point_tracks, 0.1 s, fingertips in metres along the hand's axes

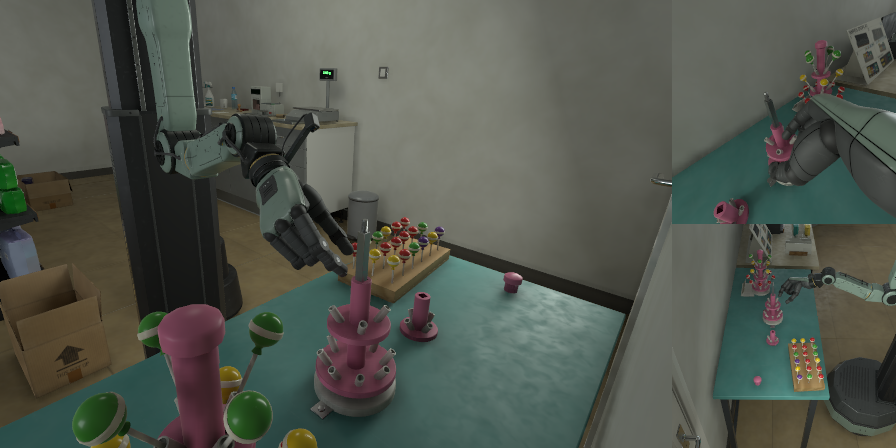R 7 45 563, 69 71 15, -16 35 -92, 29, tips 19 23 148, 19 90 150, 8 52 89, -14 48 80. Base. Camera 418, 3 -94 -35
0: (282.1, 194.9, 0.546)
1: (342.4, 247.3, 0.586)
2: (337.4, 261.3, 0.541)
3 thumb: (0.019, 0.023, 0.148)
4 index: (0.019, 0.090, 0.150)
5 middle: (0.008, 0.052, 0.089)
6 ring: (-0.014, 0.048, 0.080)
base: (0.000, 0.000, 0.000)

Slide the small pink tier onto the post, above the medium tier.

0: (310.6, 207.5, 0.591)
1: (364.7, 255.3, 0.632)
2: (361.9, 268.8, 0.586)
3 thumb: (0.019, 0.022, 0.148)
4 index: (0.019, 0.089, 0.150)
